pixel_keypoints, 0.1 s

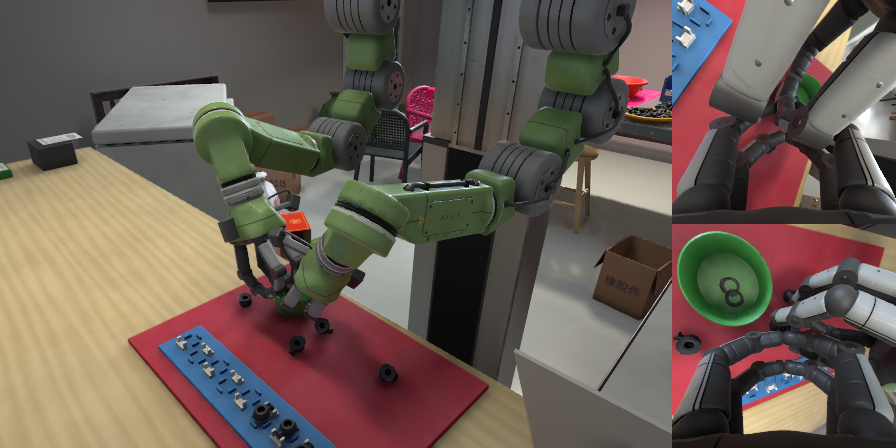R -86 106 721, 32 94 14, 64 -10 -76, 0, tips 18 -6 131, 18 6 132, -18 6 132, -18 -7 131. L -50 109 735, -33 46 82, 36 -75 56, 14, tips 19 15 146, 18 -16 147, -18 -5 142, -18 8 143. Base. Camera 508, 0 -89 -45

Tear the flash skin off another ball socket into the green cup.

R417492500t500500498i500496496m500496497r500503497 L492557500470594494465611505t500488495i500518493m500506497r500494497 B500500500
